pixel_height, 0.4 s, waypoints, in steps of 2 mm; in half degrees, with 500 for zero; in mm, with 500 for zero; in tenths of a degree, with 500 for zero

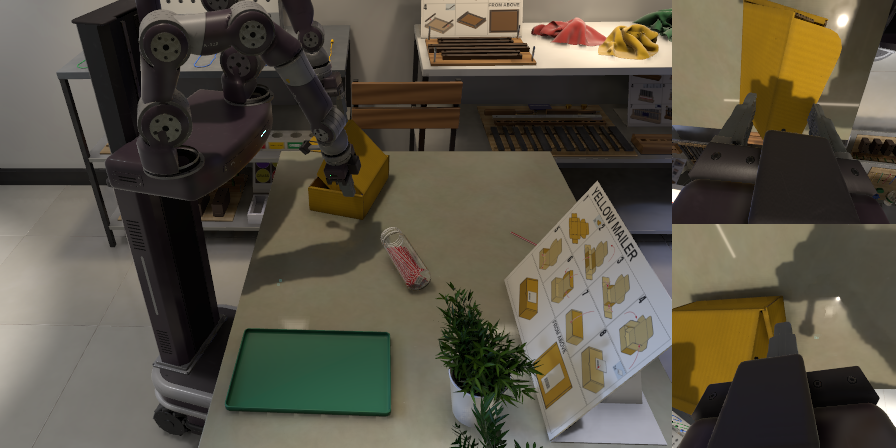R 10 772 1270, 19 94 27, -29 31 -91, 0. L -36 658 1443, 17 98 -5, -94 18 29, 70. Base. Camera 1628, -2 57 82, 100 3 0

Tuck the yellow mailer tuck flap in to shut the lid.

R350189425500503500500 L329120484505502499500 B500500500
